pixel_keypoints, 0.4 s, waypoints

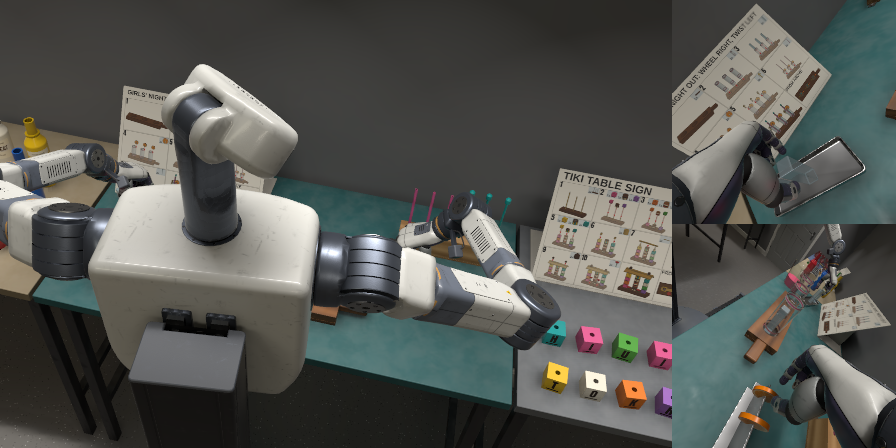R 171 101 1533, -7 70 71, -98 -20 10, 9, tips 15 30 124, 15 65 126, 7 43 74, -10 40 66, -22 39 60. L -508 -60 1661, -7 71 70, -61 53 -59, 27, tips 15 -17 125, 15 -76 126, 6 -43 74, -10 -40 66, -22 -39 59. Base. Camera 1281, 7 -70 -71

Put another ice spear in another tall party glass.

R579510500578564500563559500t500499500i500500500m500500500r500500500l500500500 L296410500298469502309458498t500494500i500507500m500499500r500500499l500500500 B500500500
